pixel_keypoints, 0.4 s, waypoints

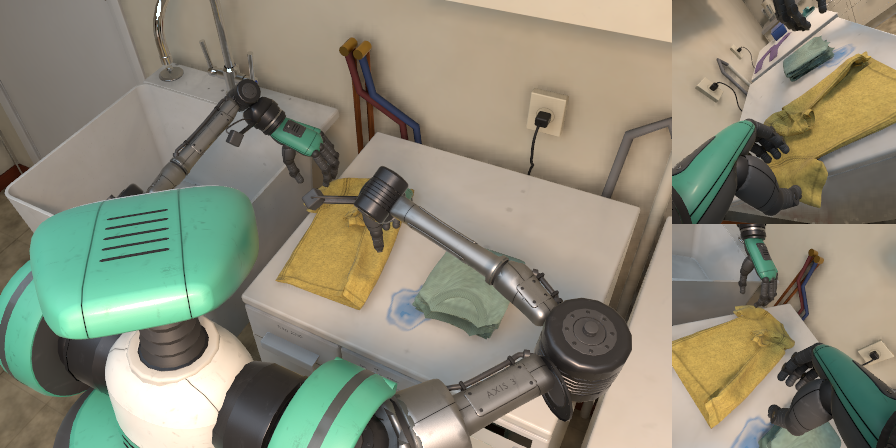R 75 18 1143, 9 69 72, 9 -73 68, 33, tips 15 23 124, 21 71 125, 4 71 125, -13 72 122, -28 73 109. L -48 -94 1381, 21 71 67, -92 -8 37, 45, tips 15 -17 124, 21 -77 125, 4 -77 125, -13 -78 122, -28 -80 109. Base. Camera 1831, -9 -69 -71

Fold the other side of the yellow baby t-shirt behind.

R539438500542533498543495501t500500500i500500500m500500500r500500500l500500500 L462391533462455532490459527t500500500i500500500m500500500r500500500l500500500 B500500500
